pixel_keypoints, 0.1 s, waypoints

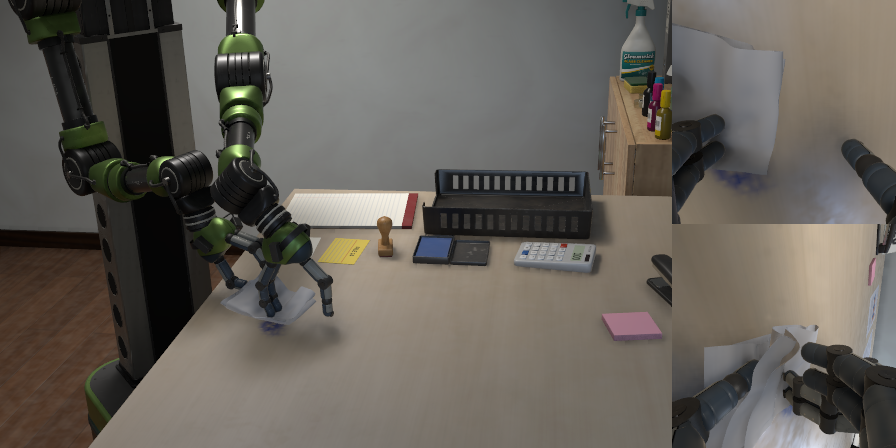R -135 99 1629, 77 62 -12, 50 -72 -49, 28, tips 0 -23 146, 12 22 147, -12 22 147. L -63 144 1543, 18 94 29, 87 -2 -49, 92, tips 0 55 146, 12 -54 147, -12 -55 147. Camera 714, -6 -93 -36

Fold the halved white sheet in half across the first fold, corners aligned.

R379518499424590497435566499t500500499i500500500m500500500 L449527501490625501438622500t500500500i500500500m500501500
